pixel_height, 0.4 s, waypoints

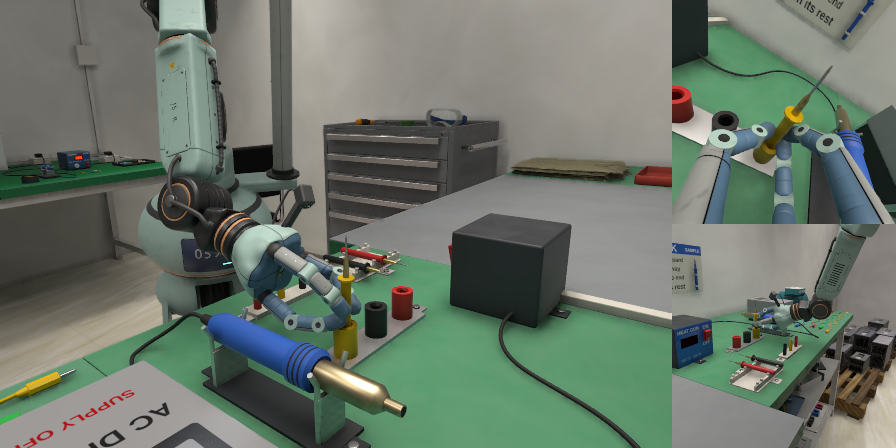R -3 228 472, 75 37 -55, -60 3 -80, 7, tips 0 -20 147, 7 3 146, -6 3 145. Base. Camera 288, -1 26 97, 100 3 0

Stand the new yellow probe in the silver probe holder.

R338311060500500500523t500491500i512508500m486508500
